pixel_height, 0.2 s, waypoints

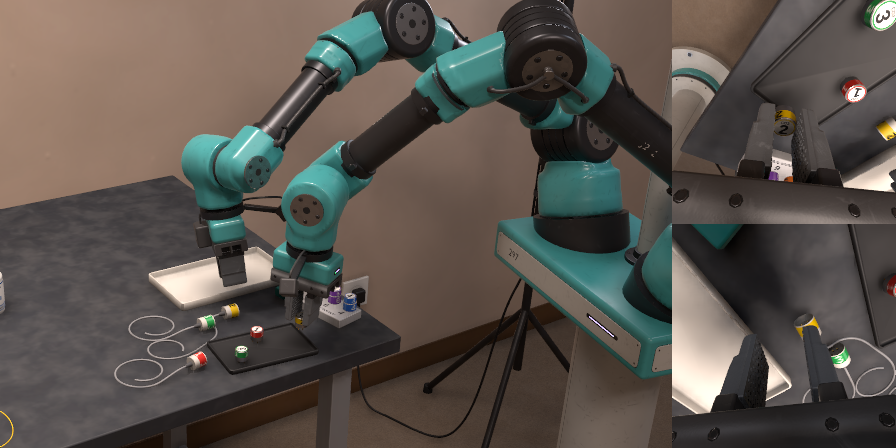R -127 809 1572, 17 98 -8, 24 -12 -96, 32. L -9 808 1452, -6 100 3, -90 -6 43, 18. Camera 875, 2 41 91, 100 -5 0

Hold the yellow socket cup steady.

R219294045506468520500 L325285102518492525482
